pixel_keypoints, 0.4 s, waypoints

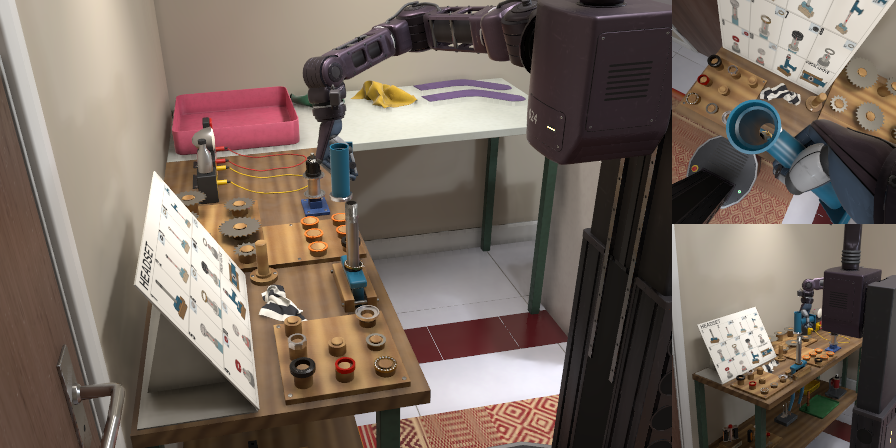R 33 -98 1306, 71 69 15, -70 67 25, 0, tips 13 37 101, 17 43 104, 4 36 101, -10 39 102, -23 40 91. Base. Camera 1557, -4 -89 -46

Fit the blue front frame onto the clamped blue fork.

R478364492528418500519433499t503526486i499477487m501498498r500501500l501498499 B500499500
